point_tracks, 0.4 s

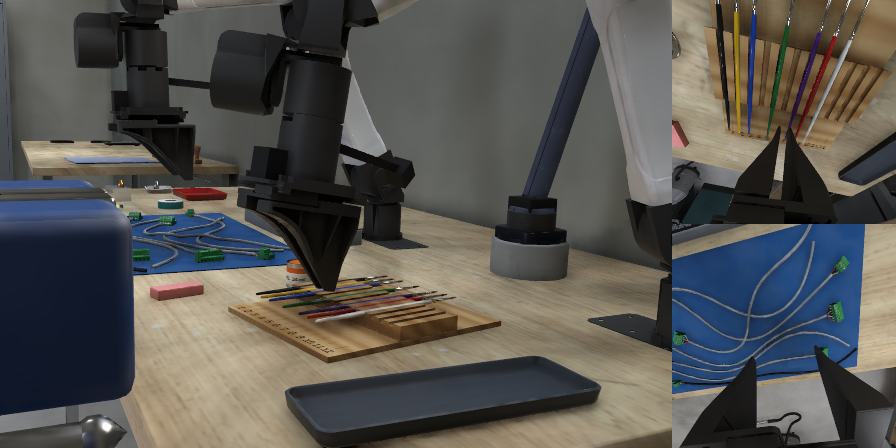R -224 -79 1025, 0 99 17, 42 15 -90, 75. L -9 52 676, -16 99 4, 58 13 -80, 10. Camera 197, 3 -99 -15
0: (178.3, 84.7, 1.005)
1: (174.1, 166.0, 1.068)
2: (188.7, 171.5, 0.983)
10: (345.7, 153.3, 0.671)
11: (334.9, 280.1, 0.664)
12: (317.0, 274.1, 0.688)

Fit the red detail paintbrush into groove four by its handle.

10: (359.2, 160.3, 0.656)
11: (348.8, 290.2, 0.650)
12: (329.8, 283.4, 0.674)
